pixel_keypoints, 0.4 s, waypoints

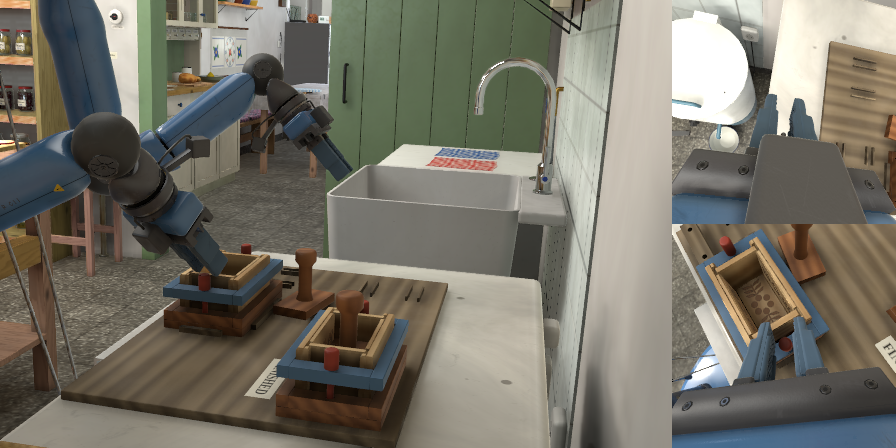R -170 48 1028, 39 61 69, 81 13 -58, 23. L 10 -96 1406, 63 77 1, -23 20 -95, 17. Base. Camera 397, 4 -97 -23

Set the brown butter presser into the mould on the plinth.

R374425546405503547438516531 L463342500 B500500500
